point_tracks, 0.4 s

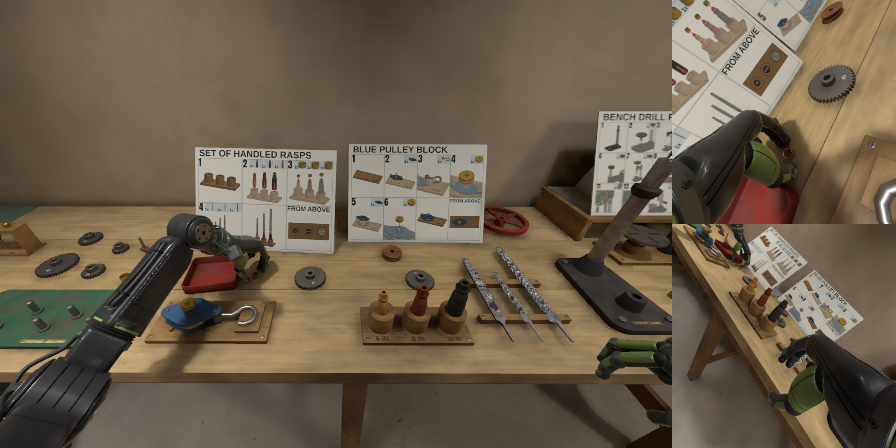R 415 235 366, -13 68 73, -50 -68 54, 48, tips 15 16 124, 24 78 125, 6 79 125, -10 41 65, -21 39 60. L -216 129 694, 0 82 57, -55 47 -69, 32, tips 15 -23 124, 23 -70 125, 6 -70 125, -10 -40 66, -22 -39 60. Base. Camera 518, 0 -82 -57
0: (739.5, 367.4, 0.279)
1: (660.5, 417.2, 0.347)
2: (606.5, 367.4, 0.384)
3: (0.015, 0.016, 0.124)
4: (0.024, 0.078, 0.125)
5: (0.006, 0.079, 0.125)
6: (-0.010, 0.041, 0.065)
7: (-0.021, 0.039, 0.060)
10: (244.4, 235.6, 0.626)
11: (245.8, 277.6, 0.677)
12: (260.7, 265.9, 0.712)
13: (0.015, -0.023, 0.124)
14: (0.023, -0.070, 0.125)
15: (0.006, -0.070, 0.125)
16: (-0.010, -0.040, 0.066)
17: (-0.022, -0.039, 0.060)
base: (0.000, 0.000, 0.000)

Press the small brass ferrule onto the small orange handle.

0: (739.8, 367.6, 0.278)
1: (660.9, 417.5, 0.347)
2: (606.6, 367.5, 0.384)
7: (-0.021, 0.039, 0.059)
10: (244.6, 237.2, 0.628)
11: (245.9, 279.0, 0.678)
12: (260.8, 267.2, 0.714)
16: (-0.010, -0.041, 0.066)
17: (-0.021, -0.039, 0.060)
